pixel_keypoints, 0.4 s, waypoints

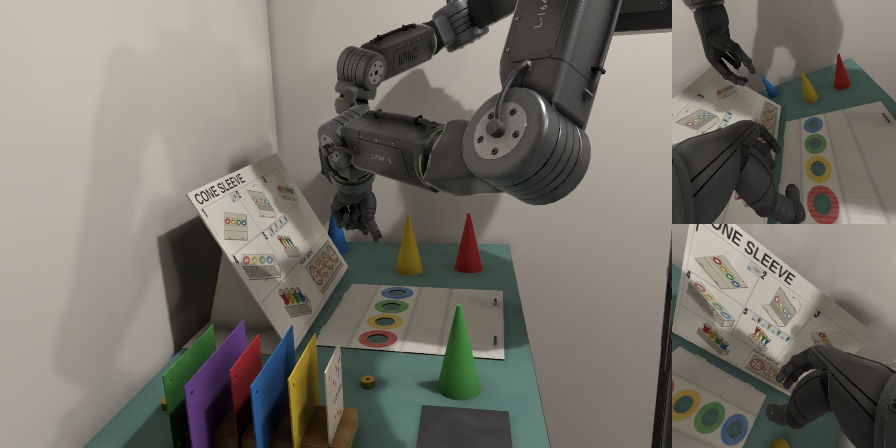R 20 -88 1107, 35 93 7, -84 28 45, 27, tips 13 19 104, 20 59 106, 5 59 105, -8 33 55, -18 33 50. L 57 24 944, 27 93 22, 23 16 -96, 28, tips 13 -11 91, 13 -67 92, 5 -36 62, -8 -34 56, -18 -33 50. Base. Camera 440, -5 -96 -26

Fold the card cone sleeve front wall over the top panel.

R496428511533508502508523499t500500500i500500500m500500500r500500500l500500500 L542495606545599612548585601t500500500i500500500m500499500r500500501l500500500 B500500500
